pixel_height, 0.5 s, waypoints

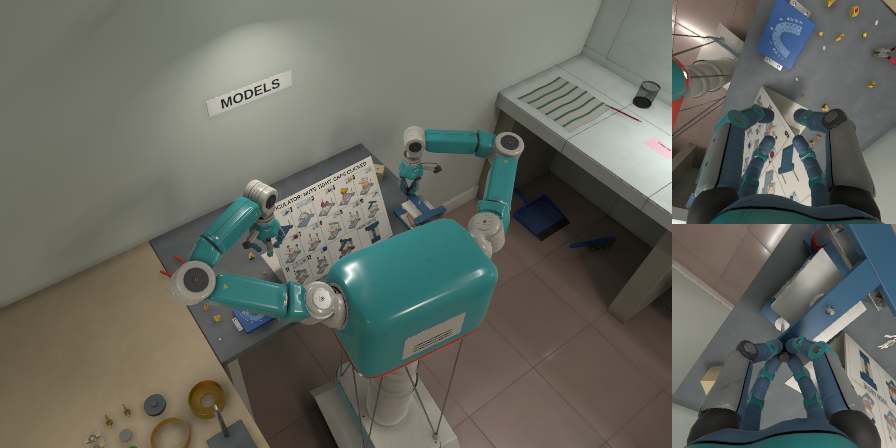R 274 1358 1307, 3 100 -4, -85 0 -52, 12, tips 0 -12 124, 12 0 124, 0 14 124, -13 0 123. L -180 1244 959, 0 100 0, -94 0 -33, 34, tips 0 23 123, 24 0 123, 0 -24 123, -23 0 124. Base. Camera 1474, 1 77 64, 100 -2 0

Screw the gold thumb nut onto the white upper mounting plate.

R404183162500498500530t500484500i516500500m500514500r485500501 L266245230500500500499t500499500i500500500m500500500r500500500 B500500500
